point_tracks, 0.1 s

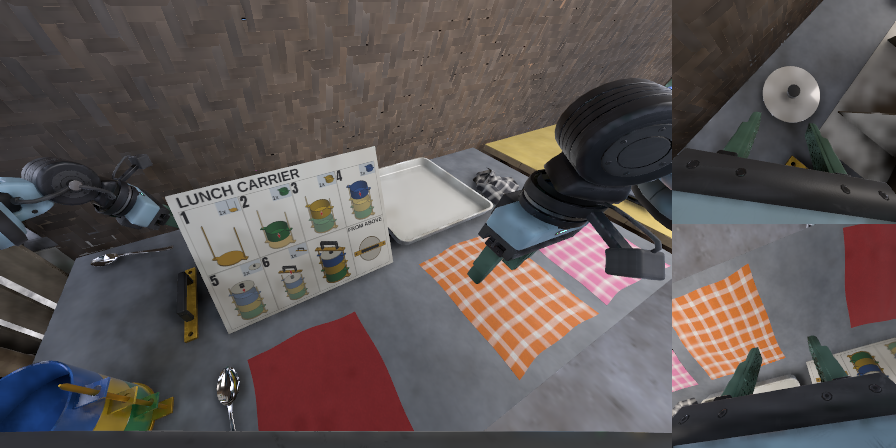R 244 66 343, 0 69 72, -94 25 -24, 61. L -372 -9 548, 32 29 90, 79 44 -42, 59. Base. Head 0 46. Camera 1305, 0 -70 -72
0: (548.3, 207.9, 0.256)
1: (514.3, 258.6, 0.352)
2: (473.6, 274.0, 0.333)
10: (126.1, 200.7, 0.440)
11: (191.5, 226.4, 0.531)
12: (175.2, 212.6, 0.565)
base: (0.000, 0.000, 0.000)
head: (0.001, 0.799)

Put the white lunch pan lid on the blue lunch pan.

0: (548.3, 208.0, 0.256)
1: (514.3, 258.7, 0.352)
2: (473.6, 274.0, 0.333)
10: (153.6, 204.9, 0.475)
11: (211.5, 226.1, 0.568)
12: (194.4, 213.5, 0.600)
